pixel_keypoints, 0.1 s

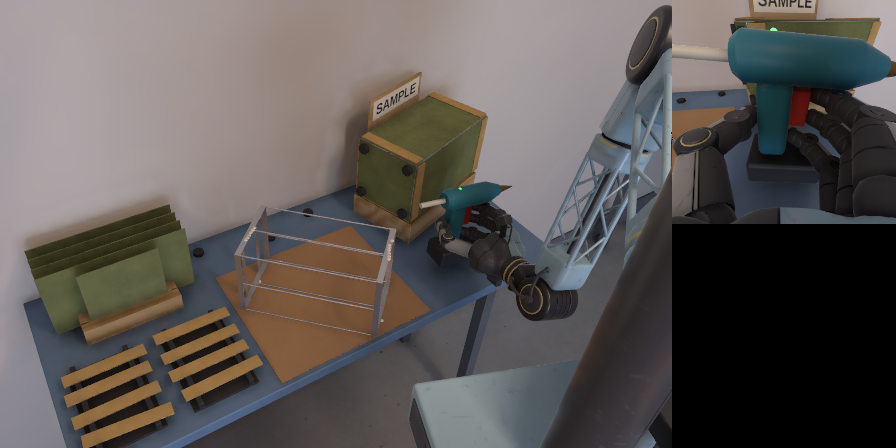R 271 -2 1328, -42 -50 76, 91 -21 36, 54, tips 0 -42 176, 30 36 178, 0 35 178, -30 14 178. Base. Camera 986, 3 -76 -65

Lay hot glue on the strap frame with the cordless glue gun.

R651554508609510511633501504t500511498i500495499m500495499r500490496 B500500500
